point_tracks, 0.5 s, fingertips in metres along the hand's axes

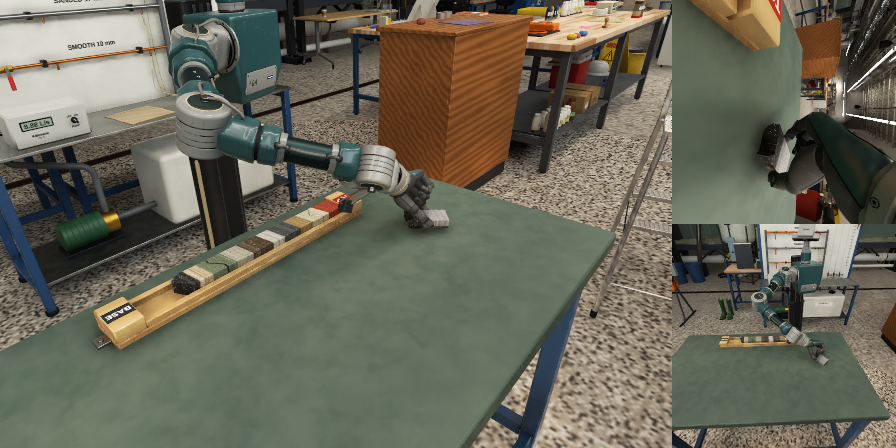R 200 -21 998, 69 64 33, 3 -49 87, 31, tips 15 15 124, 15 77 125, 6 44 74, -10 40 66, -21 39 59. Base. Camera 504, -3 -87 -49
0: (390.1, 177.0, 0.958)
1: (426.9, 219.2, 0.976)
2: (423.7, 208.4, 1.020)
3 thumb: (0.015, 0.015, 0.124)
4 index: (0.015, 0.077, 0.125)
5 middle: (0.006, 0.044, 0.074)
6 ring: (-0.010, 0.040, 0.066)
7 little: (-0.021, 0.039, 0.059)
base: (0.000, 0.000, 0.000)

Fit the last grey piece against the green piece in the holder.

0: (390.3, 170.1, 0.950)
1: (426.9, 211.0, 0.975)
2: (424.7, 203.9, 1.004)
3 thumb: (0.016, 0.031, 0.122)
4 index: (0.017, 0.061, 0.122)
5 middle: (0.006, 0.044, 0.069)
6 ring: (-0.010, 0.040, 0.060)
7 little: (-0.020, 0.041, 0.055)
